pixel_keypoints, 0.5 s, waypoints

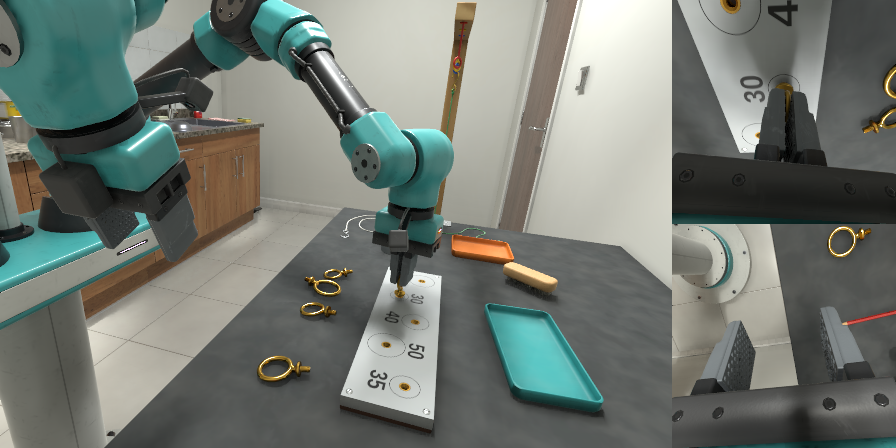R -175 8 354, 5 75 66, 96 15 -24, 57. L 107 81 616, -6 94 33, -87 -21 44, 5. Camera 331, 6 -94 -33

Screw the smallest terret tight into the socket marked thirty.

L574467501564569506566577494
